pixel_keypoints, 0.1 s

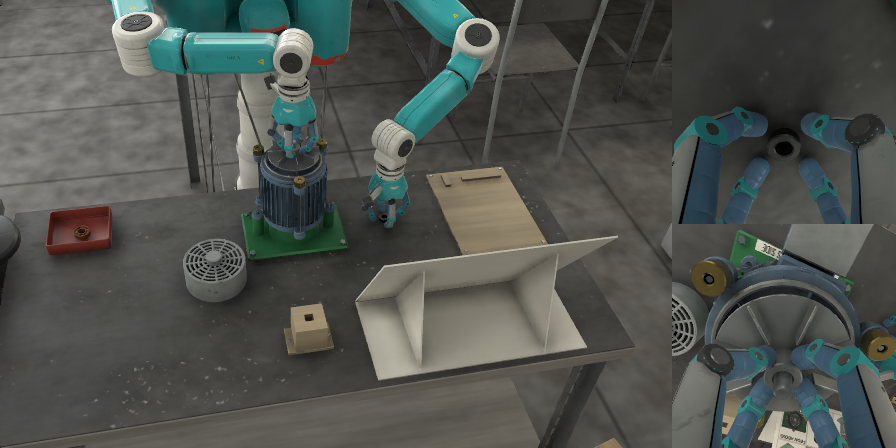R -85 -153 1444, -4 73 69, 98 15 -11, 19, tips 0 -17 122, 16 0 122, 0 16 123, -17 0 122. L 111 -19 1637, -4 72 69, -98 12 -18, 37, tips 0 25 123, 25 0 123, 0 -25 123, -25 0 123. Base. Camera 1118, 4 -73 -69

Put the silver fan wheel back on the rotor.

R457313502451386501463389503t501521487i473501483m503470479r529501481 L552426500534488500560484500t500501500i500500500m500500500r500500500
